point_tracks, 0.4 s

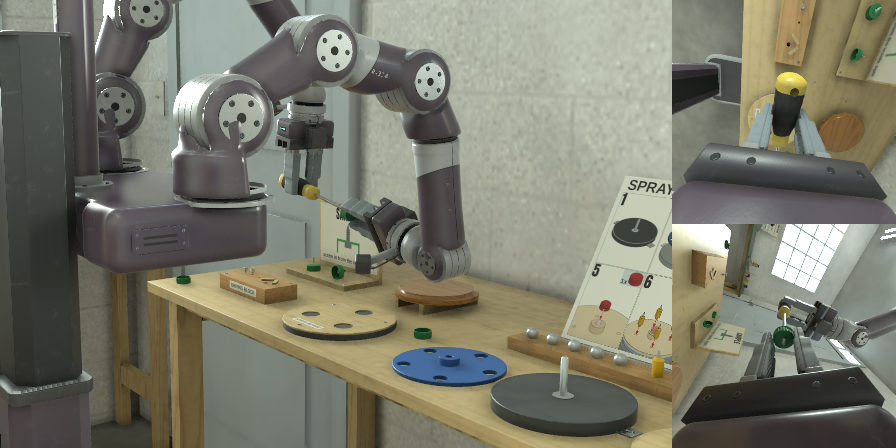R 33 -16 1572, -59 -31 75, -34 -75 -57, 29. L -63 -68 1692, -8 97 25, 81 -8 59, 33. Base. Camera 447, 1 -99 -17
0: (399.6, 235.7, 1.482)
1: (359.1, 224.0, 1.586)
2: (349.5, 202.3, 1.558)
10: (305.1, 120.1, 1.662)
11: (312.2, 184.8, 1.707)
12: (288.2, 186.5, 1.676)
base: (0.000, 0.000, 0.000)

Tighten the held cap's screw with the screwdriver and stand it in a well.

0: (398.5, 235.5, 1.483)
1: (351.6, 223.9, 1.579)
2: (355.5, 201.9, 1.568)
10: (302.8, 119.4, 1.667)
11: (302.9, 184.4, 1.702)
12: (293.8, 185.1, 1.691)
